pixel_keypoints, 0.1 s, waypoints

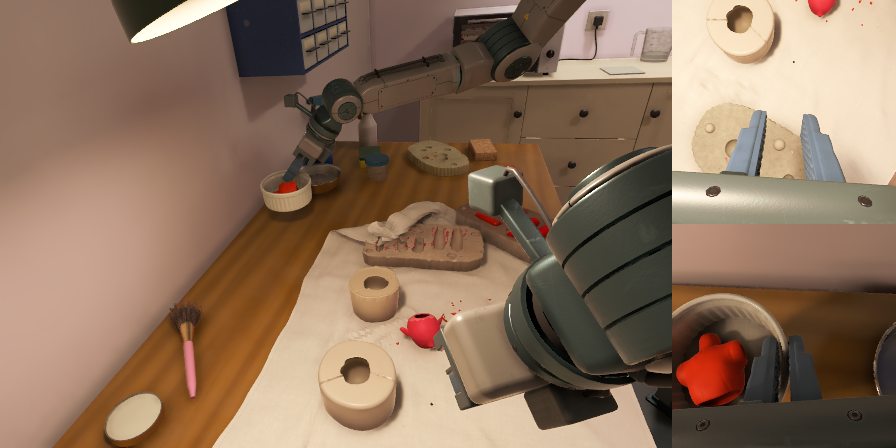R -106 -112 926, -57 66 50, 13 -52 84, 8. L 120 124 330, -5 53 85, 97 -19 17, 27. Camera 481, -8 -85 -51

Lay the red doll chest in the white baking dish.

R481397559454454560455449553 L720662495672715498620737498
